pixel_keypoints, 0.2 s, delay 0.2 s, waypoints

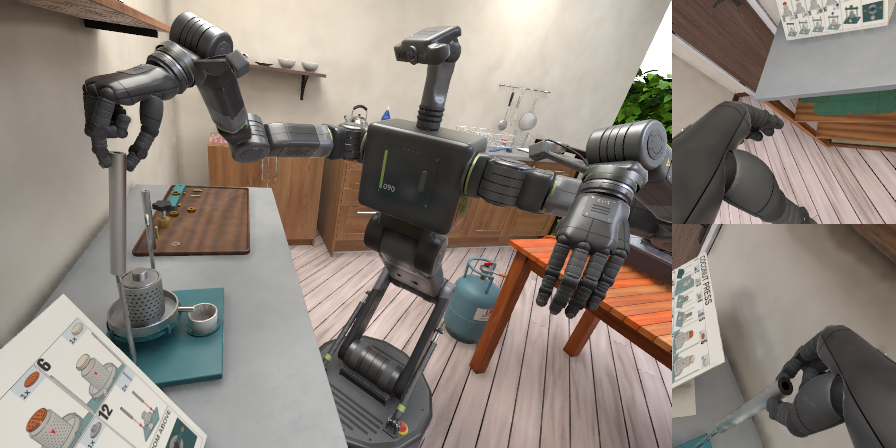R -291 -86 431, -27 95 15, -43 2 -90, 5, tips 16 32 124, 16 61 125, 7 44 66, -10 41 58, -20 38 54. L 321 87 481, -13 90 42, 60 -27 76, 96, tips 15 12 123, 21 -106 124, 4 -106 125, -13 -107 122, -28 -104 102. Base. Camera 535, 13 -90 -42

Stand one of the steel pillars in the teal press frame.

R286265471279408469262404479t500510497i501492497m500500500r500500499l500501500 L750475502715563502709611501 B500500500
